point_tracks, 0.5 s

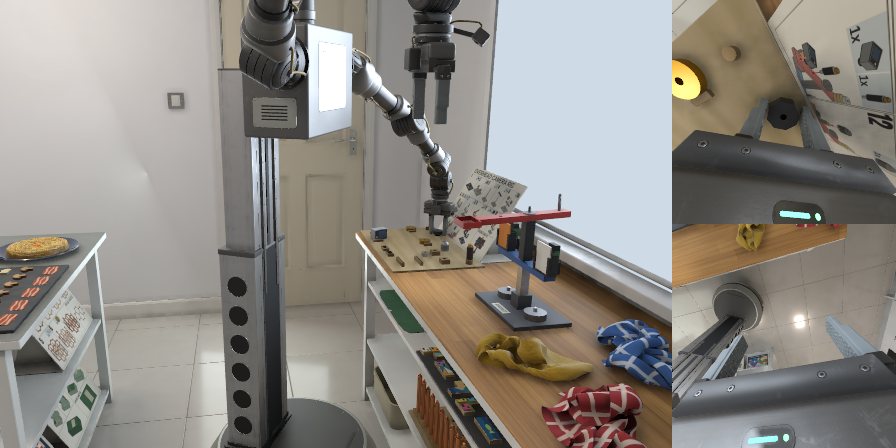R 166 -196 1006, -1 97 26, 17 25 -95, 110. L 404 30 2227, -1 97 26, 85 14 -51, 44. Base. Camera 629, 0 -97 -26
0: (431.1, 43.5, 0.975)
1: (416.5, 111.3, 1.068)
2: (440.5, 116.4, 0.944)
10: (438.5, 201.1, 2.196)
11: (444.5, 231.9, 2.211)
12: (429.4, 229.5, 2.243)
base: (0.000, 0.000, 0.000)

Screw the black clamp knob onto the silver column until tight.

0: (430.8, 43.5, 0.975)
1: (416.2, 111.4, 1.067)
2: (440.2, 116.4, 0.944)
10: (438.4, 201.2, 2.196)
11: (439.6, 231.1, 2.221)
12: (433.9, 230.2, 2.233)
base: (0.000, 0.000, 0.001)
